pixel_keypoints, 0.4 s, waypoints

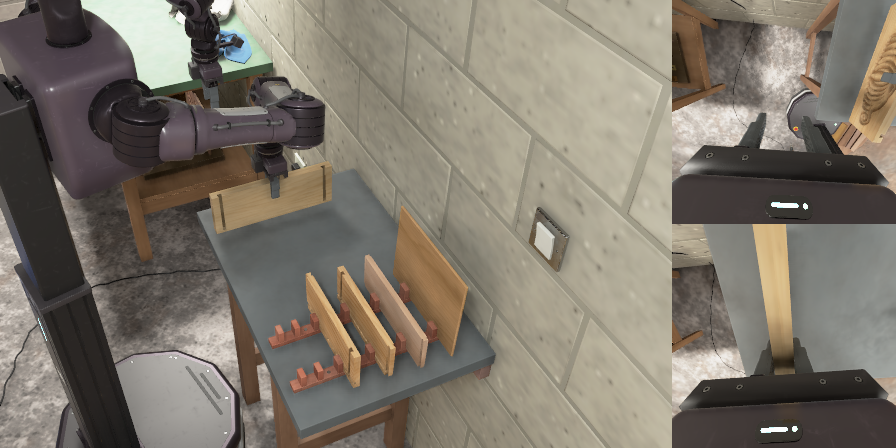R -158 -86 1857, 0 74 67, 41 61 -67, 22. L -322 -321 1914, 0 74 67, 41 61 -68, 50. Base. Camera 1286, 0 -74 -67

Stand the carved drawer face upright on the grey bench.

R433391500435445496438452504 L370252500 B500500500
